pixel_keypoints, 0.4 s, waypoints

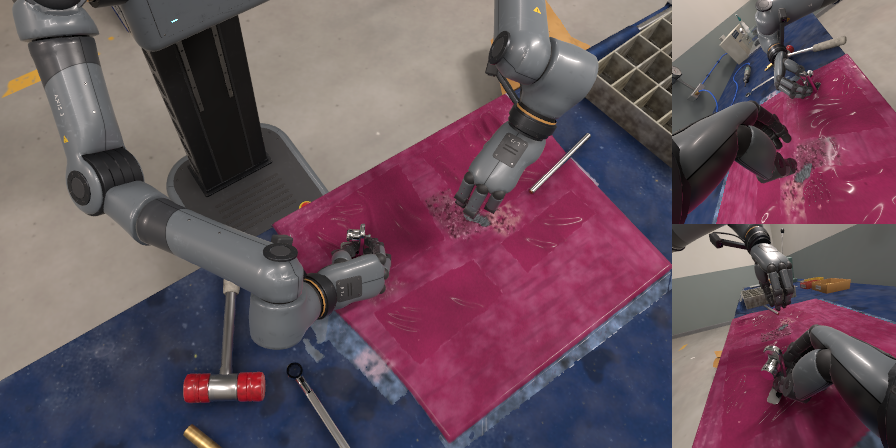R 43 38 920, 8 -34 94, 100 -1 -9, 6, tips 17 34 123, 24 57 125, 6 55 125, -14 43 56. L 219 -47 894, 0 44 90, 60 -72 35, 25, tips 17 -26 124, 25 -68 125, 6 -68 124, -13 -40 67. Camera 862, 0 -45 -89

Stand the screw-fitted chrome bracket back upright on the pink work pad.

R522582501514534501537534500t500491500i501510500m500513499r500499504 L658390500647438501630471499t500500500i500500500m500500500r500500500
